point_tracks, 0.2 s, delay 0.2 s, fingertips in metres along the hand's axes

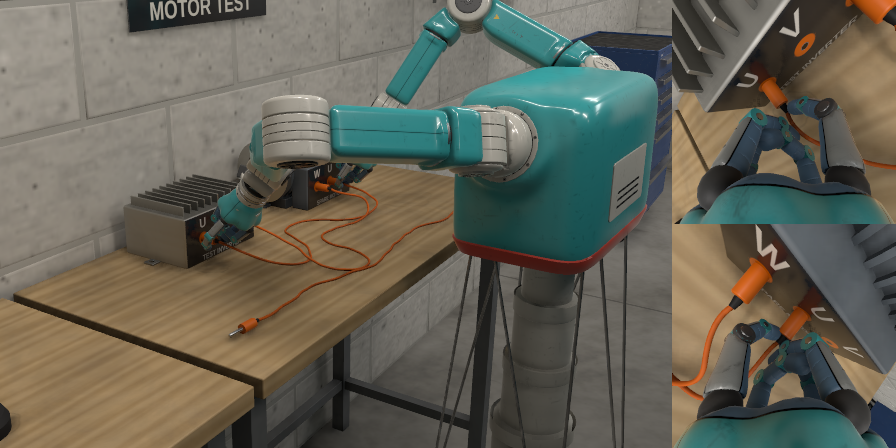R 17 -95 1907, -45 71 54, 52 -29 81, 2, tips 0 -13 119, -12 0 96, 0 2 115, 17 0 76. L -220 31 1528, -52 63 58, 53 -29 79, 30, tips 0 14 121, -12 0 96, 0 -30 123, 17 0 76. Base. Camera 600, 1 -94 -34
0: (366.3, 143.5, 1.842)
1: (340.0, 183.6, 1.898)
2: (344.8, 181.4, 1.916)
3 thumb: (0.000, -0.013, 0.119)
4 index: (-0.012, 0.000, 0.096)
5 middle: (0.000, 0.002, 0.115)
6 ring: (0.017, 0.000, 0.076)
10: (247.2, 198.0, 1.459)
11: (226.9, 235.2, 1.548)
12: (209.5, 243.4, 1.508)
13 thumb: (0.000, 0.014, 0.121)
14 index: (-0.012, 0.000, 0.096)
15 middle: (0.000, -0.030, 0.123)
16 ring: (0.017, 0.000, 0.076)
base: (0.000, 0.000, 0.000)

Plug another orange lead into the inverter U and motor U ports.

0: (359.7, 143.2, 1.850)
1: (333.1, 182.3, 1.907)
2: (337.5, 180.2, 1.924)
3 thumb: (0.000, -0.004, 0.114)
4 index: (-0.019, 0.000, 0.084)
5 middle: (0.000, -0.009, 0.110)
6 ring: (0.017, 0.000, 0.079)
10: (245.4, 198.9, 1.461)
11: (225.3, 236.1, 1.550)
12: (208.1, 244.3, 1.510)
14 index: (-0.018, 0.000, 0.084)
15 middle: (0.000, -0.029, 0.123)
16 ring: (0.017, 0.000, 0.080)
